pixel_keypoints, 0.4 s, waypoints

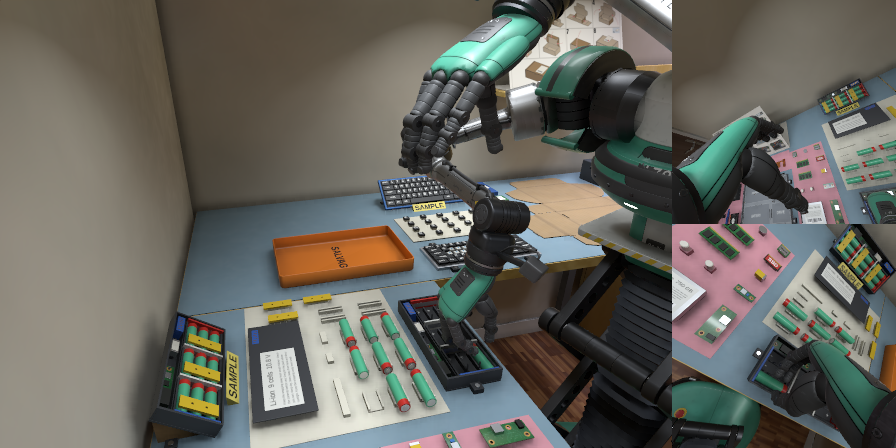R 238 195 714, 42 78 46, -89 46 3, 18, tips 15 29 125, 24 61 126, 6 62 125, -10 43 56, -22 41 51. L 130 -80 467, 3 91 41, 90 -20 39, 96, tips 15 12 123, 21 -106 124, 4 -106 125, -13 -107 122, -28 -104 102. Base. Camera 531, -3 -91 -41

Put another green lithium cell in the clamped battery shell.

R575611417591700425563711413t500497500i499506500m500505500r500498506l500498507 L627210500 B500500500
